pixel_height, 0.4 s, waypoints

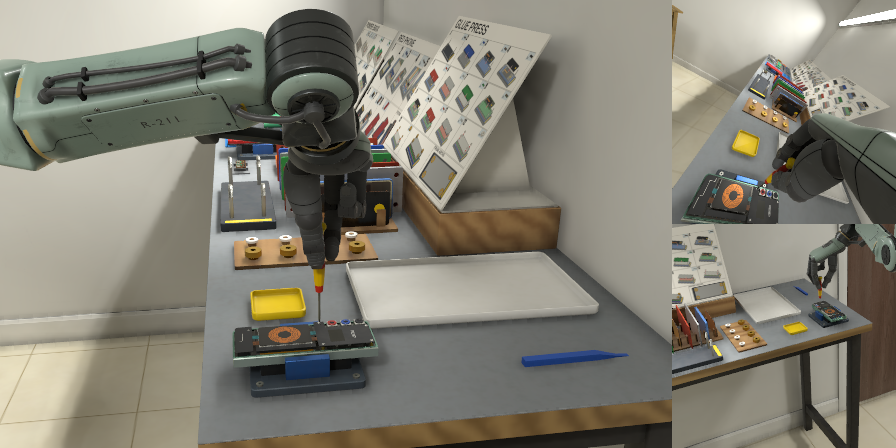R -18 287 695, 2 99 11, 14 -11 98, 0, tips 21 45 148, 31 67 150, 8 62 149, -14 50 69. Base. Camera 425, 0 35 94, 100 0 0

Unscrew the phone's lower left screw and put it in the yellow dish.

R321248136500438501499t501506498i499493499m500500500r500500500 B499500500
